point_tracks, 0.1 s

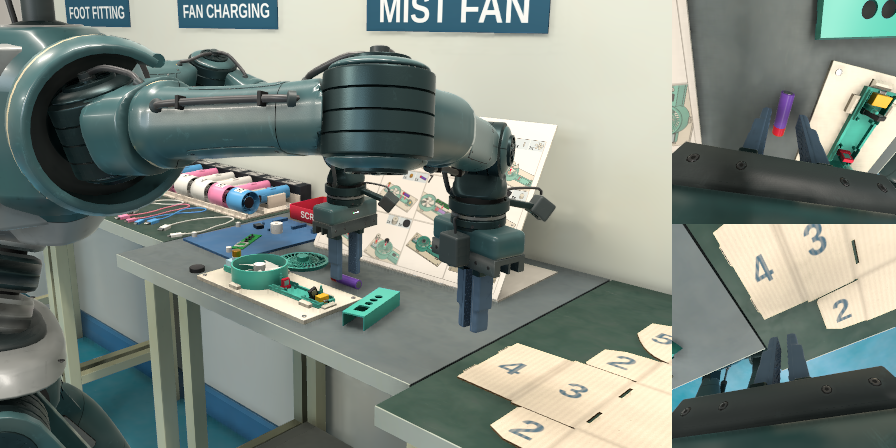R 166 115 892, 0 96 27, 52 23 -82, 10. L 16 78 1274, 0 96 28, -71 20 -67, 33. Base. Camera 452, 0 -96 -27
0: (476.9, 222.3, 0.859)
1: (463.9, 313.4, 0.904)
2: (480.6, 321.8, 0.879)
10: (344.5, 201.0, 1.240)
11: (333.5, 271.7, 1.256)
12: (355.0, 264.5, 1.292)
base: (0.000, 0.000, 0.000)

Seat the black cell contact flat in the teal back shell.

0: (476.9, 222.3, 0.859)
1: (463.8, 313.3, 0.904)
2: (480.5, 321.8, 0.879)
10: (338.0, 188.0, 1.216)
11: (326.9, 260.3, 1.232)
12: (349.0, 253.2, 1.268)
